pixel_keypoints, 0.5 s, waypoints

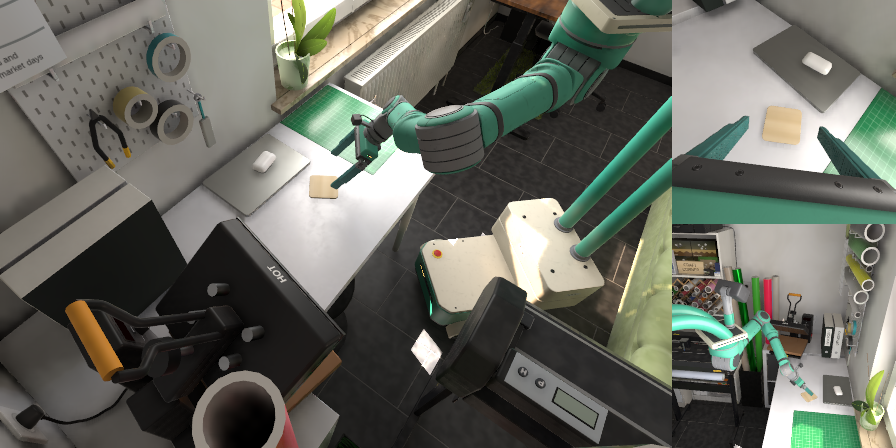R -1 -175 1219, -62 44 65, 0 -83 56, 127. Camera 985, 5 -56 -83

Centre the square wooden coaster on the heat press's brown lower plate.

R513411559490466557491415553
